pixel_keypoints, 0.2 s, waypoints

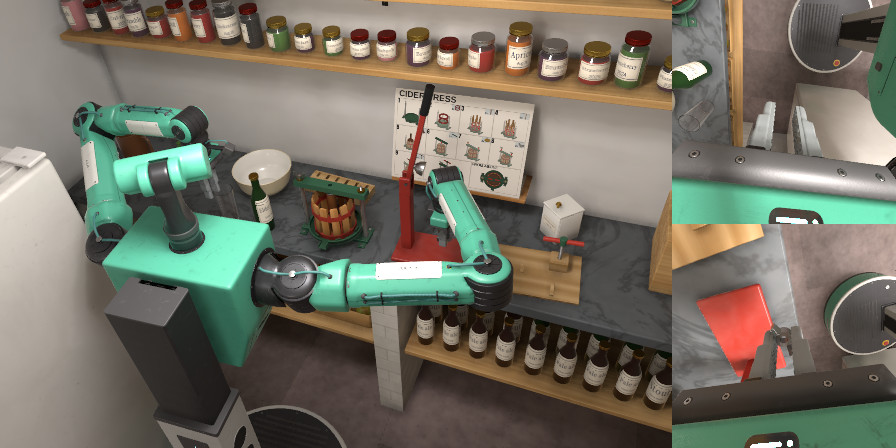R 305 43 1632, 11 74 67, -43 64 -63, 17. L -331 -89 1552, 12 74 66, -45 64 -63, 21. Base. Camera 1341, -11 -73 -67

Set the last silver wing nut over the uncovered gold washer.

R584460502586506499583512505 L364394500 B500500500
